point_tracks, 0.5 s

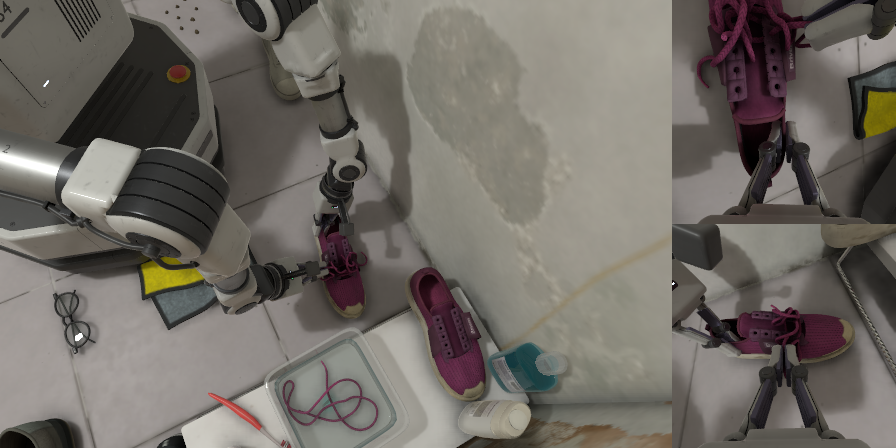R -36 97 891, 61 -7 79, 30 94 -15, 2. L -36 10 963, -27 61 75, -93 3 -36, 4. Camera 947, 5 -40 -91
0: (277.3, 278.7, 0.796)
1: (316.6, 263.8, 0.893)
2: (319.6, 273.9, 0.889)
10: (333.1, 192.8, 0.873)
11: (314.4, 227.8, 0.959)
12: (324.2, 227.4, 0.967)

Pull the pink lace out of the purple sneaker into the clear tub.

0: (287.5, 278.8, 0.769)
1: (327.0, 263.9, 0.865)
2: (329.9, 273.3, 0.862)
10: (332.9, 193.2, 0.875)
11: (314.9, 228.2, 0.961)
12: (323.3, 227.9, 0.968)
